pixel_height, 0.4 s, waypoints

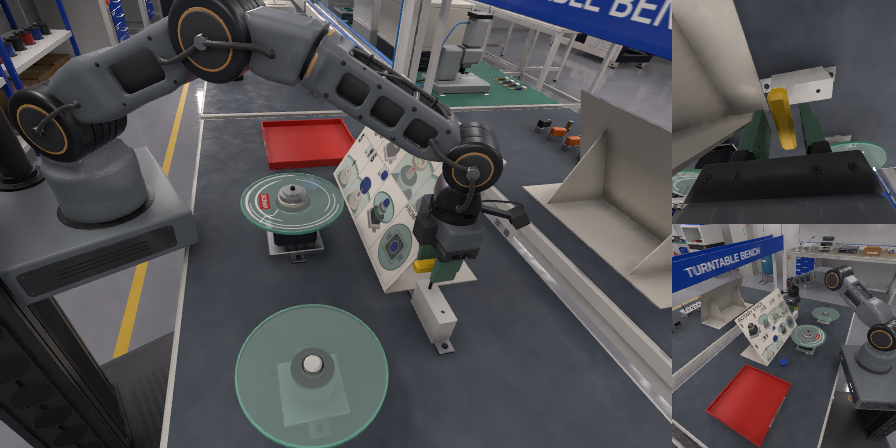R 185 398 408, 0 100 -1, 23 -1 -97, 38. Base. Camera 511, 4 63 78, 100 -6 0

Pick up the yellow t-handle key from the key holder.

R435263113500500500462
